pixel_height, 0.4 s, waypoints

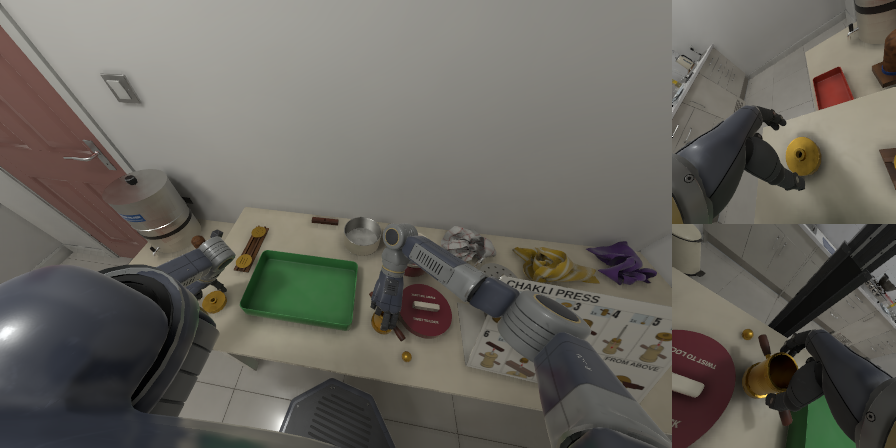R 153 659 240, 0 100 0, -25 0 -97, 69, tips 15 5 124, 24 88 125, 6 89 125, -10 41 66, -21 39 59. L -415 683 306, 0 100 0, 98 0 20, 88, tips 15 5 125, 24 -98 126, 6 -99 125, -10 -40 66, -21 -39 59. Base. Head 20 49. Camera 760, 0 75 66, 100 0 0

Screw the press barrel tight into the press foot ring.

R387310101500500500474t499506500i500490500m500490500r500500500l501500499 L205291078500501500501t500500500i500500500m500500500r500499500l500500500 B500500500 E498499
